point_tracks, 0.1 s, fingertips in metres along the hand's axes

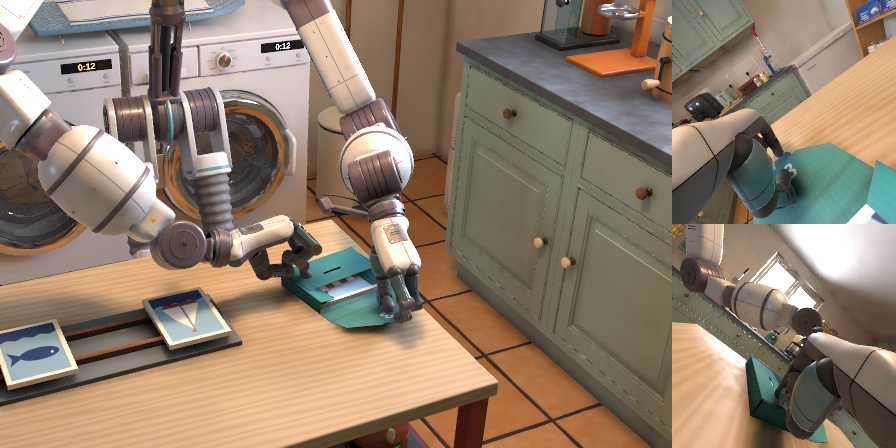R -51 84 1735, 62 62 48, 71 -70 -1, 0, tips 30 54 100, 28 52 151, 8 54 93. L 103 160 1665, 5 96 27, -36 -23 91, 11, tips 24 -37 133, 26 -83 136, 8 -54 93. Base. Camera 937, 4 -88 -47
0: (262.7, 228.9, 1.677)
1: (302.6, 274.0, 1.736)
2: (310.5, 266.2, 1.735)
3 thumb: (0.030, 0.054, 0.100)
4 index: (0.028, 0.052, 0.151)
5 middle: (0.008, 0.054, 0.093)
10: (392.2, 249.5, 1.633)
11: (391.1, 313.3, 1.679)
12: (398.6, 319.0, 1.651)
13 thumb: (0.024, -0.037, 0.133)
14 index: (0.026, -0.083, 0.136)
15 middle: (0.008, -0.054, 0.093)
base: (0.000, 0.000, 0.000)

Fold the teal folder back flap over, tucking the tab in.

0: (262.3, 231.7, 1.680)
1: (301.9, 277.0, 1.738)
2: (309.8, 269.2, 1.738)
3 thumb: (0.030, 0.055, 0.099)
4 index: (0.029, 0.044, 0.146)
10: (389.1, 250.1, 1.640)
11: (389.3, 314.8, 1.682)
12: (396.4, 319.7, 1.655)
13 thumb: (0.024, -0.036, 0.133)
14 index: (0.026, -0.080, 0.135)
15 middle: (0.009, -0.054, 0.093)
